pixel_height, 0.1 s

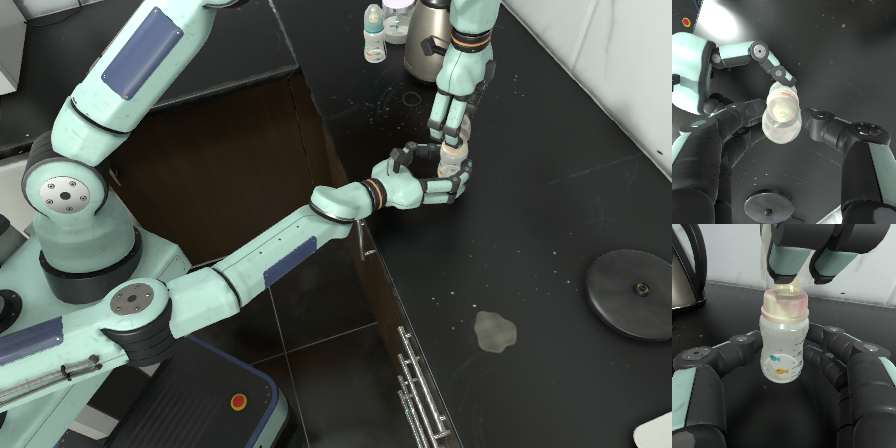R 151 746 653, 83 19 52, 53 0 -85, 43, tips 0 -33 176, 15 31 178, -15 33 178. L 158 653 660, 0 100 0, 60 0 80, 36, tips 0 29 176, 15 -29 177, -15 -30 178. Camera 794, -9 82 57, 99 10 0

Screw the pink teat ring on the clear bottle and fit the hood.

R449161048500500500485t500529489i500479494m500477494 L456127131497500501485t500474490i500521493m500522493
